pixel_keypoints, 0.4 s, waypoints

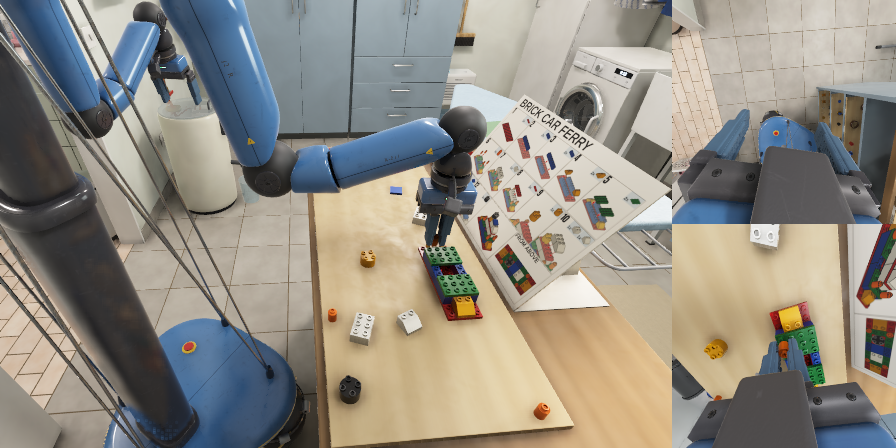R 197 26 712, -2 79 61, 100 3 0, 14. L -469 -382 1088, 4 65 76, 98 11 -14, 94. Base. Camera 531, 2 -79 -61

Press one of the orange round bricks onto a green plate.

R606445510589521508598520510 L330253500 B500500500
